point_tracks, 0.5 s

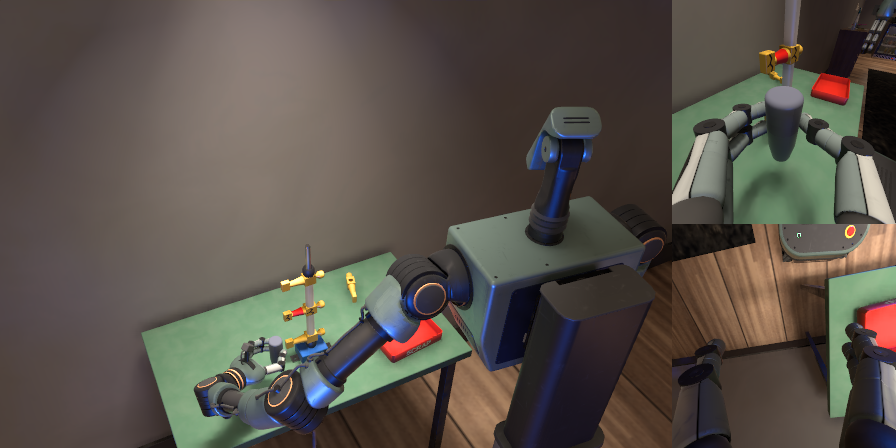R 464 188 1805, 0 78 62, -95 20 -25, 126, tips 0 -75 146, 12 74 147, -12 74 147. L -156 324 1634, 54 -30 79, 83 35 -44, 28, tips 0 22 145, 12 -23 146, -12 -23 146. Base. Camera 1422, 0 -78 -62
0: (505.1, 257.2, 1.731)
1: (520.5, 283.3, 1.824)
2: (475.1, 294.7, 1.787)
3: (0.000, -0.075, 0.146)
4: (0.012, 0.074, 0.147)
5: (-0.012, 0.074, 0.147)
10: (244.1, 371.3, 1.539)
11: (281.8, 353.0, 1.624)
12: (267.0, 344.9, 1.645)
13: (0.000, 0.022, 0.145)
14: (0.012, -0.023, 0.146)
15: (-0.012, -0.023, 0.146)
base: (0.000, 0.000, 0.000)

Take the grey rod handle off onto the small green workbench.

0: (505.1, 257.3, 1.731)
1: (520.6, 283.3, 1.824)
2: (475.1, 294.8, 1.787)
10: (267.2, 397.6, 1.544)
11: (297.2, 373.8, 1.638)
12: (286.0, 369.1, 1.650)
13: (0.000, -0.016, 0.123)
14: (0.012, 0.009, 0.132)
15: (-0.012, 0.008, 0.132)
